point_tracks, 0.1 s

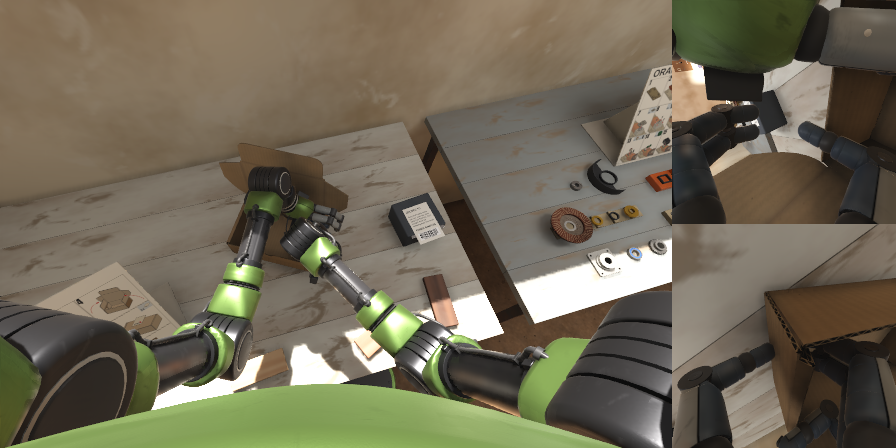R -61 84 938, -25 15 96, -94 -26 -21, 14, tips 0 -17 129, 12 15 129, -12 13 130. L -4 8 887, 80 42 44, -52 9 85, 37, tips 0 22 125, 12 -32 131, -12 -32 131. Base. Camera 903, 0 -44 -90
0: (322.7, 249.5, 0.823)
1: (319.3, 253.8, 0.941)
2: (308.0, 251.0, 0.934)
3: (0.000, -0.017, 0.129)
4: (0.012, 0.015, 0.129)
5: (-0.012, 0.013, 0.130)
10: (295.6, 206.5, 0.834)
11: (328.1, 226.8, 0.911)
12: (339.0, 225.2, 0.863)
13: (0.000, 0.022, 0.125)
14: (0.012, -0.032, 0.131)
15: (-0.012, -0.032, 0.131)
base: (0.000, 0.000, 0.000)

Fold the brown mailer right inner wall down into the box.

0: (322.8, 249.1, 0.823)
1: (317.1, 252.9, 0.940)
2: (310.3, 251.1, 0.935)
3: (0.000, -0.013, 0.127)
4: (0.012, 0.013, 0.128)
5: (-0.012, 0.008, 0.126)
10: (295.8, 209.7, 0.844)
11: (326.8, 230.0, 0.927)
12: (340.3, 227.8, 0.865)
13: (0.000, 0.038, 0.131)
